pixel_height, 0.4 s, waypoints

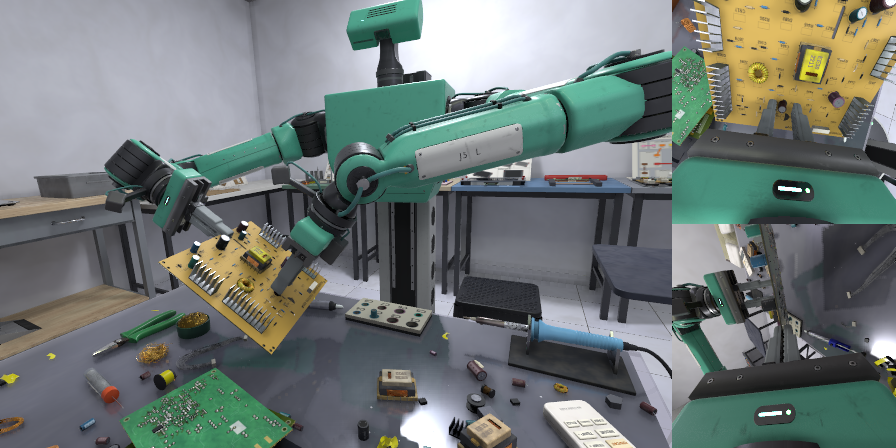R -203 132 570, 77 60 -22, -57 80 17, 2. L -91 195 500, -59 79 18, 28 -1 96, 23. Base. Camera 333, -1 21 98, 100 5 0

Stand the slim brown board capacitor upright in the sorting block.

R223233203499500499498 L284279139500499500477 B500500500
